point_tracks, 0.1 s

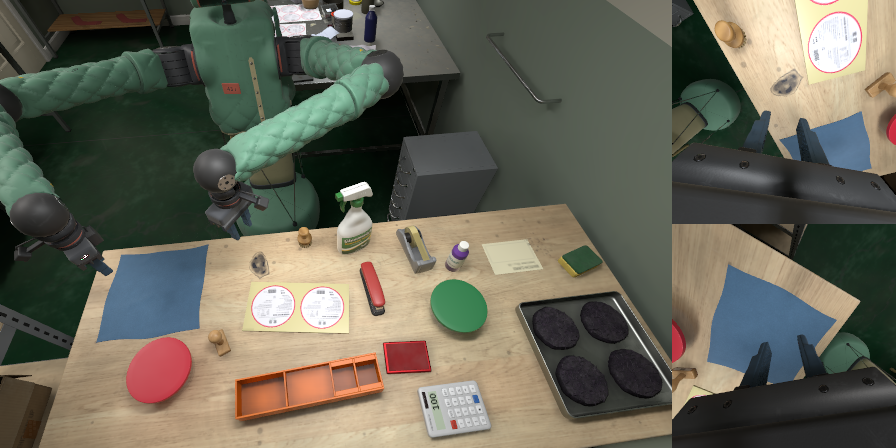R -585 102 826, 0 58 82, -72 -57 40, 38. L -241 11 841, 0 57 82, -49 72 -50, 38. Base. Camera 1771, 0 -58 -82
0: (69.2, 237.9, 0.727)
1: (106.1, 270.9, 0.814)
2: (96.0, 256.8, 0.837)
10: (227.6, 197.6, 0.743)
11: (233.0, 235.8, 0.827)
12: (247.3, 219.5, 0.856)
base: (0.000, 0.000, 0.000)

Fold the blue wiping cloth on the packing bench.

0: (65.5, 252.7, 0.723)
1: (101.4, 285.5, 0.807)
2: (94.6, 269.0, 0.834)
10: (212.3, 218.1, 0.737)
11: (220.7, 255.3, 0.819)
12: (233.0, 237.1, 0.850)
